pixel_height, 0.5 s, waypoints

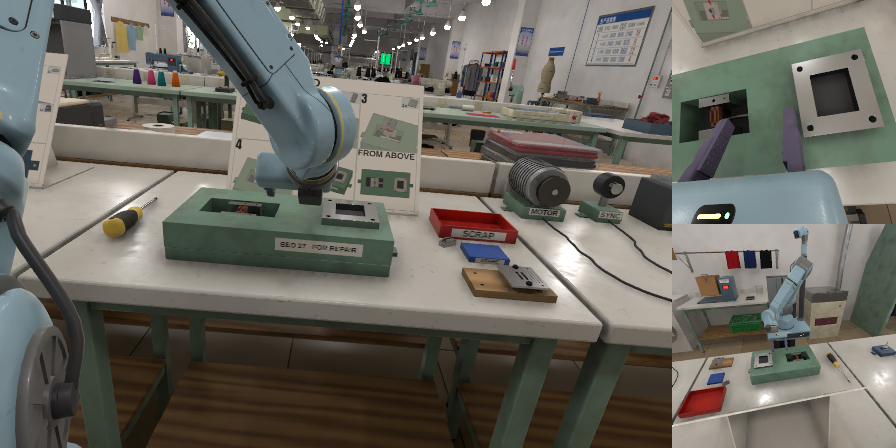R -19 191 617, 1 63 78, 100 0 -2, 60. Base. Camera 298, 3 36 93, 100 -8 0

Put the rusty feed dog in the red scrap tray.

R247189096498499500500
